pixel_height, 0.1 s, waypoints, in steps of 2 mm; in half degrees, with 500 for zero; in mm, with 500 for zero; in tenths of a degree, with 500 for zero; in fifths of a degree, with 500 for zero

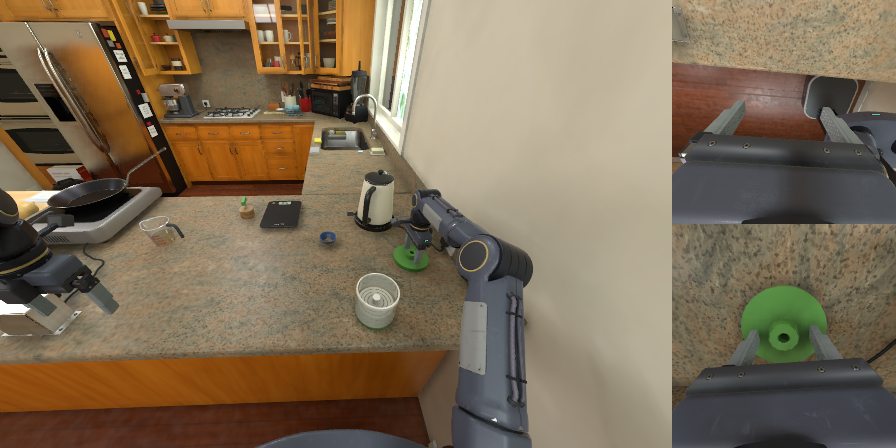R 279 581 594, 0 100 -1, -15 1 99, 72. L -495 387 247, 0 100 0, 100 0 3, 110. Base. Head -2 37. Camera 1529, 0 60 80, 100 0 0

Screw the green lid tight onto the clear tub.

R411252475500500500460 L077307571500500500500 B500500500
